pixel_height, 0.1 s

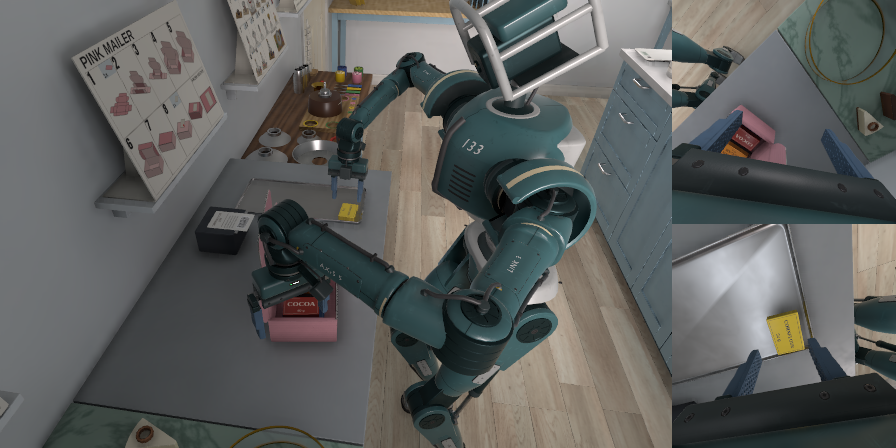R 36 798 1145, -2 99 -10, 97 0 -23, 65. L -75 635 536, 1 100 -1, -87 0 -49, 110. Base. Camera 869, 0 62 78, 100 0 0

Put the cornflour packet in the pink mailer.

R346199056500500500500 L292316235 B500500500
